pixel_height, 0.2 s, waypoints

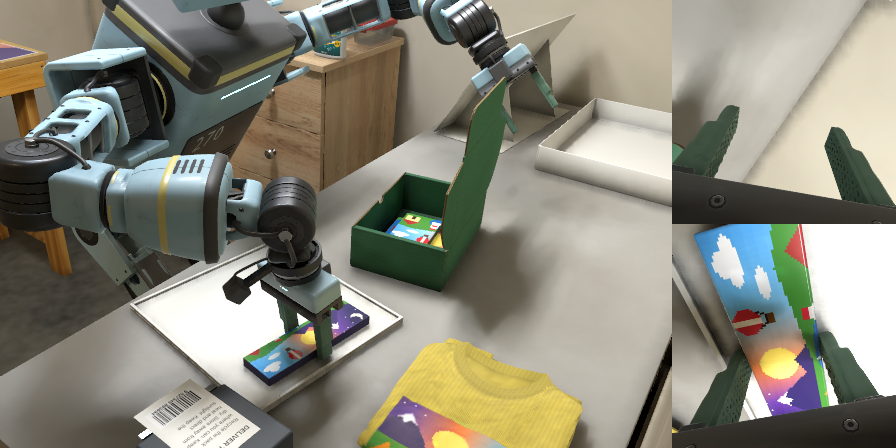R -23 571 685, 12 99 10, -70 1 71, 57. L 381 398 1137, 55 69 -47, 72 -68 -15, 72. Base. Camera 591, 1 49 87, 100 -3 0

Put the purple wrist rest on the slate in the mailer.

R307337020500500500495 L531114193
